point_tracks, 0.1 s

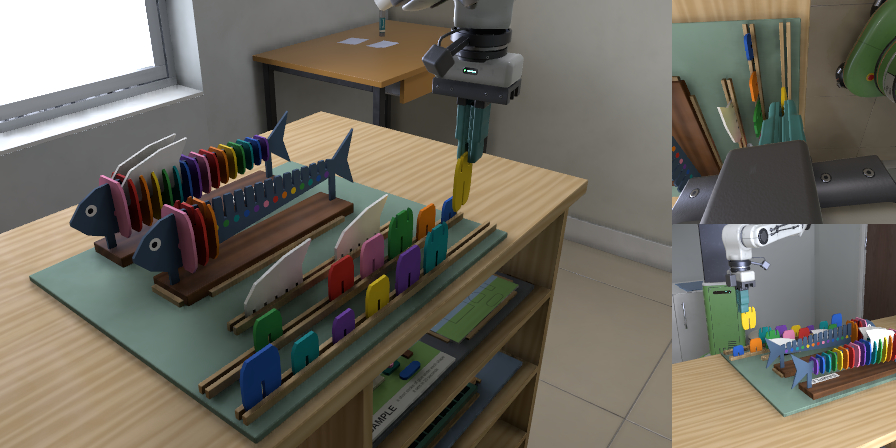R 172 -95 807, 1 88 48, 85 24 -47, 3. Camera 1259, -2 -88 -48
0: (478.1, 54.7, 0.750)
1: (460.8, 147.3, 0.812)
2: (477.9, 150.7, 0.801)

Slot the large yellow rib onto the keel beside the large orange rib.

0: (459.4, 26.6, 0.732)
1: (444.6, 124.1, 0.793)
2: (460.6, 125.9, 0.786)
